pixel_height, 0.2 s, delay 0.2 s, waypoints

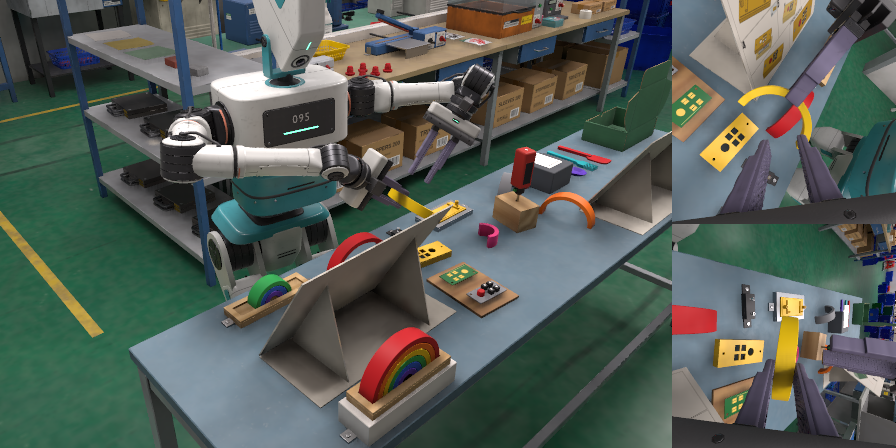R 149 661 1267, 60 60 54, 54 -79 28, 24. L 207 632 1336, -50 84 -23, -87 -48 13, 35. Base. Camera 865, 0 50 87, 100 0 0

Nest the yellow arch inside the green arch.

R359197217452462496492 L460177219507477484527 B500500500
